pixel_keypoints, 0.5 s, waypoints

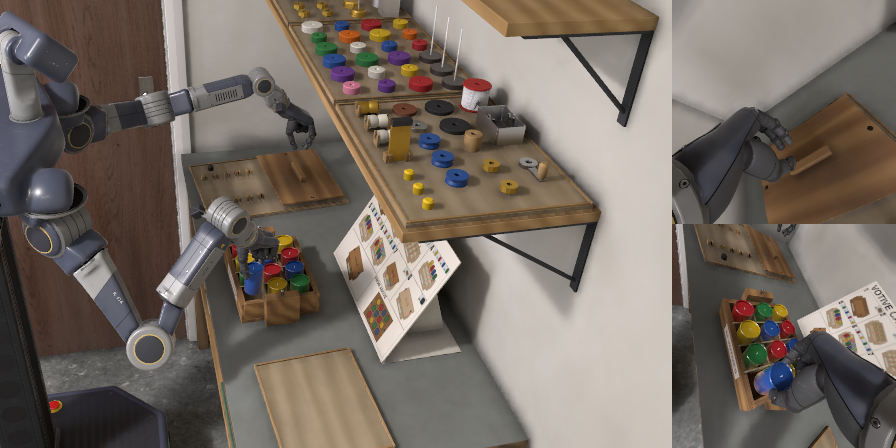R -189 100 1749, -6 83 56, 48 -47 74, 25, tips 15 19 124, 14 73 125, 7 45 63, -10 43 56, -22 42 51. L -107 -235 2260, -5 82 56, -94 15 -30, 16, tips 15 -32 124, 23 -63 125, 6 -62 125, -10 -40 66, -21 -39 60. Base. Camera 2026, 5 -83 -56

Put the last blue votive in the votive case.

R417514512414582514421572508t501518497i503483497m500500500r500500500l501499501 L464326500459382500468380499t500499500i500500500m500501500l500500501 B500500500
